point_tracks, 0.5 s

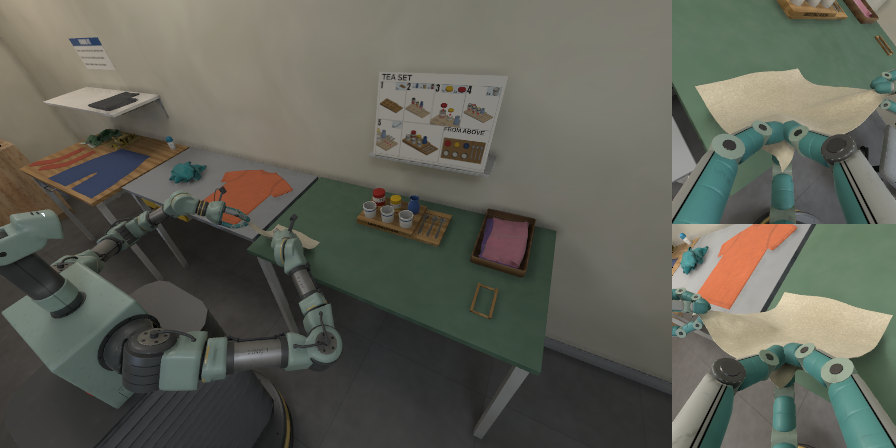R -194 47 1104, -24 -16 96, 64 71 28, 0, tips 0 -6 148, 7 3 149, -8 5 149. L -362 -16 1207, 90 27 33, 41 -33 -85, 0, tips 0 6 149, 5 -3 147, -9 -7 148. Base. Camera 892, -13 -74 -66
0: (284.9, 242.9, 0.989)
1: (280.2, 233.8, 1.101)
2: (284.0, 237.6, 1.106)
3: (0.000, -0.006, 0.148)
4: (0.007, 0.003, 0.149)
5: (-0.008, 0.005, 0.149)
10: (213.9, 210.6, 1.167)
11: (245.3, 218.1, 1.199)
12: (244.5, 219.8, 1.216)
13: (0.000, 0.006, 0.149)
14: (0.005, -0.003, 0.147)
15: (-0.009, -0.007, 0.148)
base: (0.000, 0.000, 0.000)

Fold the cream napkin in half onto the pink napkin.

0: (276.3, 224.7, 0.958)
1: (273.7, 221.2, 1.074)
2: (277.9, 228.2, 1.077)
3: (0.000, 0.009, 0.140)
4: (-0.012, -0.007, 0.136)
5: (0.012, -0.008, 0.136)
10: (214.8, 188.7, 1.136)
11: (244.1, 204.4, 1.180)
12: (241.4, 206.6, 1.199)
13: (0.000, -0.010, 0.140)
14: (-0.010, 0.006, 0.137)
15: (0.009, 0.005, 0.137)
